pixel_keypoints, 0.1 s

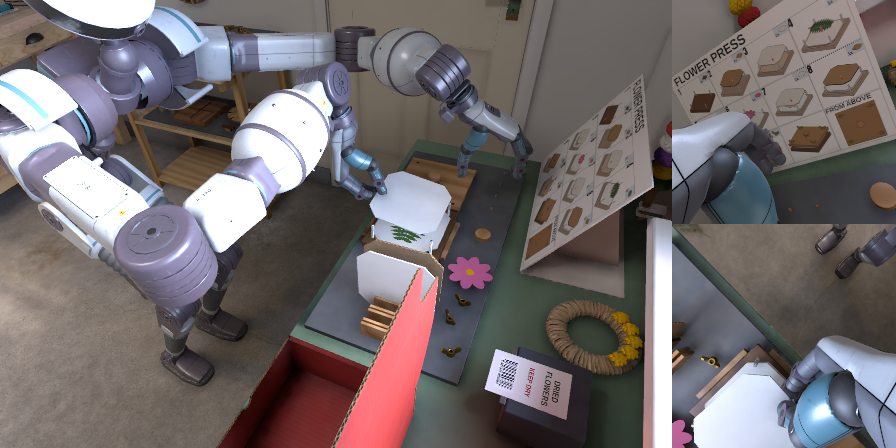R 108 -81 992, 86 48 18, -45 54 71, 0, tips 26 69 143, 30 84 155, 5 82 156. L 344 -121 1023, 9 74 67, -99 1 13, 96, tips 21 0 153, 30 -117 155, 6 -116 155. Base. Camera 740, -7 -74 -67

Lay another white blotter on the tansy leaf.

R503404504552444505547452504t499505497i500495499m500497499 L660347500623419500681417499t500500500i500500500m500500500 B500500500
